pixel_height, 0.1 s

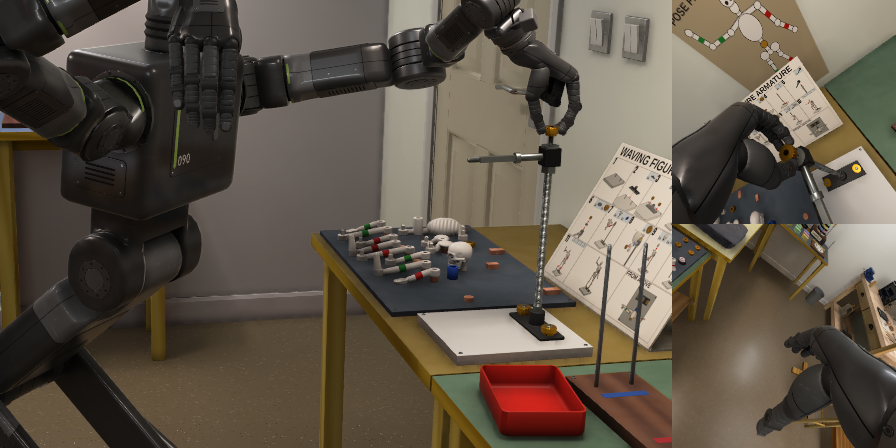R -123 189 1205, 0 100 0, 9 0 -100, 96, tips 15 -12 123, 21 106 124, 4 106 125, -13 107 122, -28 104 102. L 347 273 1698, 2 100 -2, -97 1 -24, 17, tips 15 -31 124, 23 -62 125, 6 -63 125, -10 -43 56, -22 -42 51. Base. Camera 617, 1 25 97, 100 -3 0

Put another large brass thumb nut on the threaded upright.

R219111428 L550128339500500500485t501485495i499509497m500507497r500501500l501500500 B500500500
